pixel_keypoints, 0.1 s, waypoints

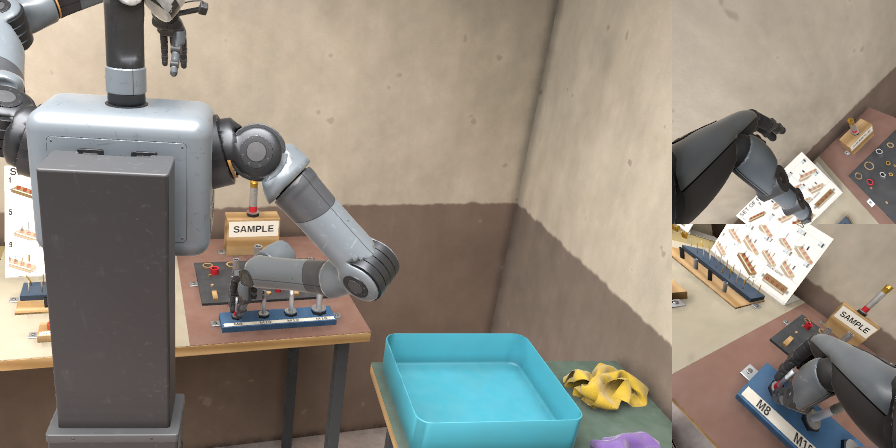R -243 212 1655, -24 91 34, -46 -41 78, 1, tips 16 34 124, 24 58 125, 6 44 69, -13 41 61. L -392 -386 1640, -9 92 38, 11 39 -92, 96, tips 17 13 122, 29 -106 123, 6 -107 125, -18 -107 121. Camera 875, 9 -92 -38

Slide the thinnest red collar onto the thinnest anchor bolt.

R411563500402628502400624498t500500500i500501500m500500500r500500500 L341189500
